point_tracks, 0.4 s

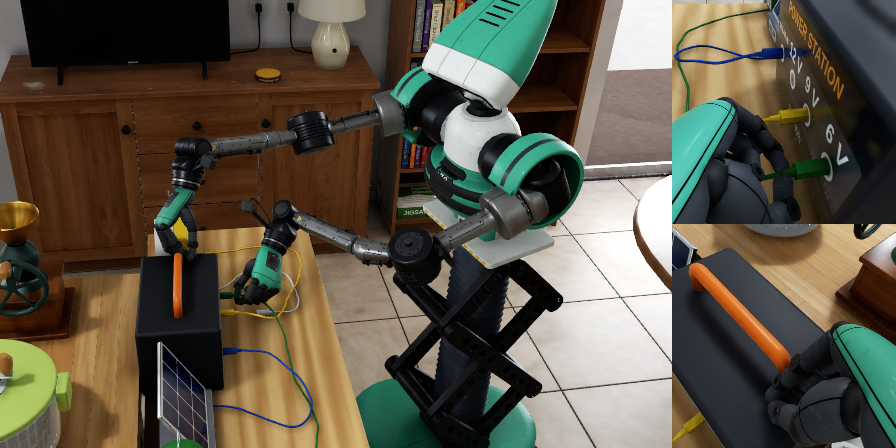R -306 63 1667, 35 90 25, -78 43 -46, 0, tips 14 41 124, 21 51 126, 4 50 125, -12 47 119, -27 53 110. L -220 166 1740, -66 71 26, -24 -52 82, 0, tips 17 -37 105, 19 -53 107, 6 -44 65, -10 -42 58, -22 -41 52. Base. Camera 1980, 4 -84 -54
0: (165.5, 200.9, 1.637)
1: (192.6, 251.1, 1.672)
2: (184.3, 255.4, 1.663)
3: (0.014, 0.041, 0.124)
4: (0.021, 0.051, 0.126)
5: (0.004, 0.050, 0.125)
6: (-0.012, 0.047, 0.119)
7: (-0.027, 0.053, 0.110)
10: (269.0, 261.2, 1.709)
11: (233.3, 296.6, 1.748)
12: (234.5, 302.2, 1.732)
13: (0.017, -0.037, 0.105)
14: (0.019, -0.053, 0.107)
15: (0.006, -0.044, 0.065)
16: (-0.010, -0.042, 0.058)
17: (-0.022, -0.041, 0.052)
base: (0.000, 0.000, 0.000)

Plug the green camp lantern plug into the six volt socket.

0: (165.6, 203.6, 1.643)
1: (193.1, 253.4, 1.677)
2: (184.8, 257.7, 1.668)
3: (0.015, 0.044, 0.123)
4: (0.021, 0.049, 0.125)
5: (0.004, 0.049, 0.125)
6: (-0.012, 0.051, 0.122)
10: (275.1, 256.8, 1.705)
11: (239.0, 291.2, 1.749)
12: (241.0, 299.5, 1.724)
13: (0.018, -0.029, 0.107)
14: (0.017, -0.064, 0.108)
15: (0.006, -0.043, 0.074)
16: (-0.010, -0.041, 0.064)
17: (-0.022, -0.040, 0.059)
